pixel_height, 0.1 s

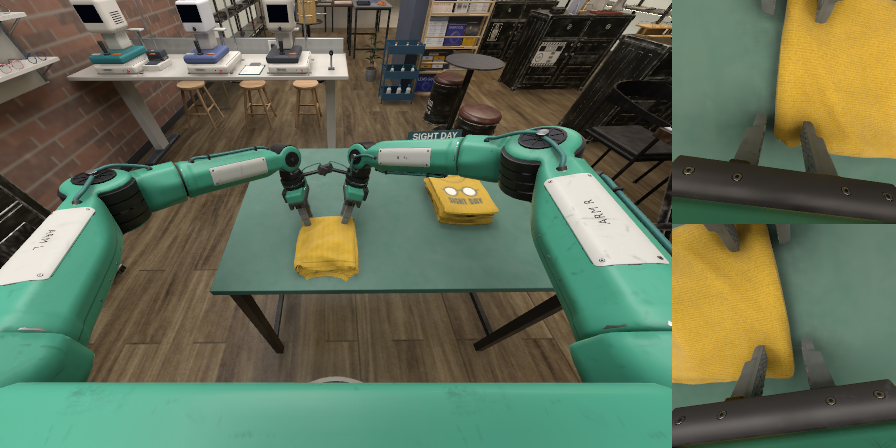R 29 555 519, -24 95 -21, -2 21 98, 38. L -90 556 511, 24 95 -20, -1 -20 -98, 38. Base. Head 0 49. Camera 580, 0 75 66, 100 0 0

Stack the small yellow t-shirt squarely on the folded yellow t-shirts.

R344216022 L307218022 B500500500
